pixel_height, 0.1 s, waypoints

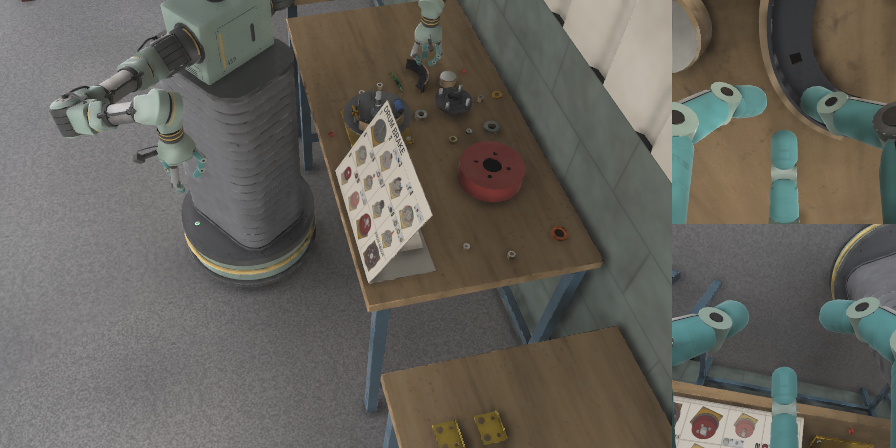R -388 1246 1097, 0 100 0, 4 0 100, 50, tips 0 -33 147, 29 16 147, -28 17 147. L 305 1452 1820, 0 100 0, -88 0 -48, 25, tips 0 20 146, 18 -10 146, -18 -10 146. Base. Camera 1518, 0 80 61, 100 0 0

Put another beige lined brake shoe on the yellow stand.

R182177272500501499501t500499500i500500500m501500500 L423065037500500500499t500500500i500500500m500500500 B500500500
